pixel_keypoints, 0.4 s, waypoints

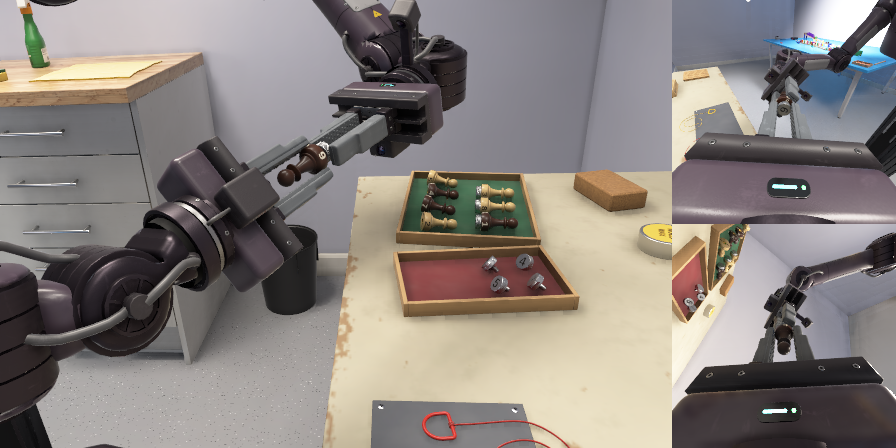R -27 -54 487, 59 -49 64, -61 -79 -4, 26. L -6 -71 508, -60 50 -62, -77 -18 61, 19. Camera 350, -5 -90 -43

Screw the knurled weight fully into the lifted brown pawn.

R372510500475425503465397497 L559319499480390498505384499
